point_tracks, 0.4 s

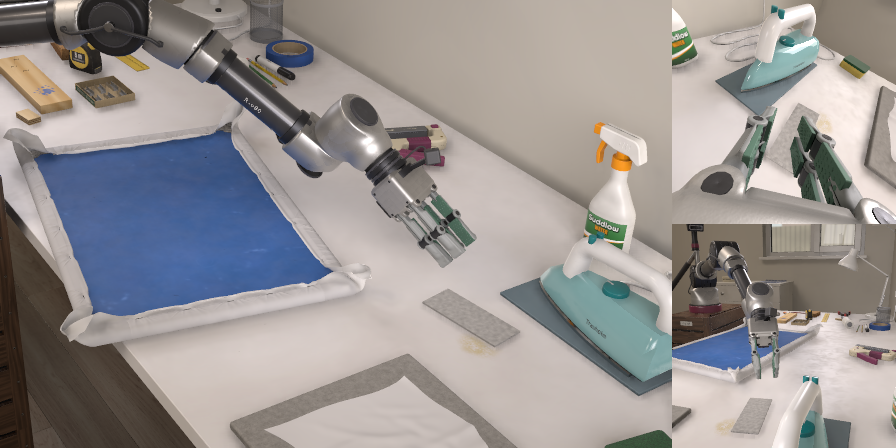R 182 32 1748, 66 75 -1, -50 43 -75, 31. Camera 998, 4 -86 -51
0: (401.0, 185.6, 1.749)
1: (458.3, 236.4, 1.767)
2: (444.5, 250.8, 1.729)

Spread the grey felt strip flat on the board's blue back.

0: (407.0, 218.2, 1.755)
1: (464.4, 269.0, 1.770)
2: (450.0, 283.8, 1.732)
